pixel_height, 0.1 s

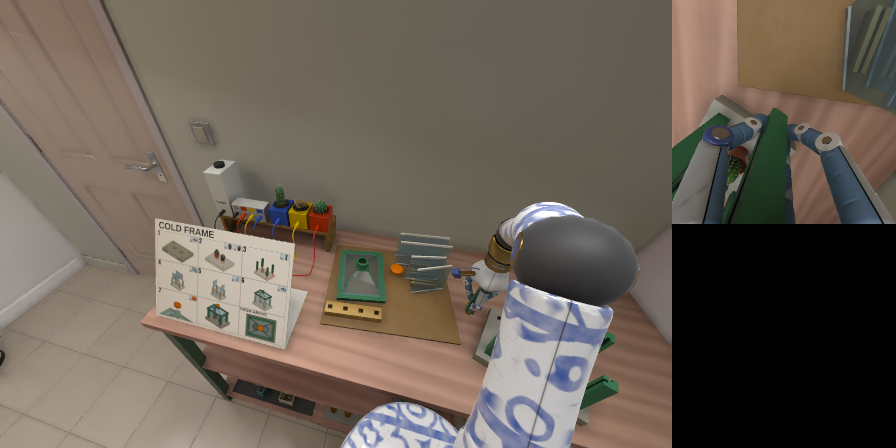R 396 619 403, -1 100 -1, 50 1 86, 15, tips 0 -30 150, 5 4 146, -9 4 147. Base. Camera 723, 0 64 77, 100 0 0

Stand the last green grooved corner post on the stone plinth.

R492301098500509500485t500508497i497492496m501494498 B500500500
